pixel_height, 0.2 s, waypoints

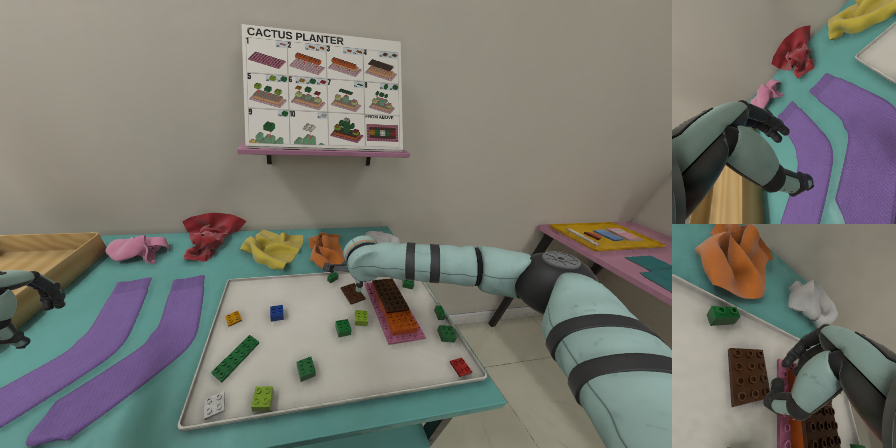R 95 461 450, 0 100 0, 33 0 94, 9, tips 14 24 90, 15 55 92, 5 37 62. L -426 319 215, 0 100 0, 33 0 -95, 53, tips 13 -6 104, 18 -72 106, 3 -72 105. Base. Head -15 18. Camera 504, 3 51 86, 100 -6 0

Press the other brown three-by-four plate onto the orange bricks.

R354291019500500500501t500500501i500500500m500500500 L038319186500500500499t500499500i500499500m500500500 B500500500 E500500
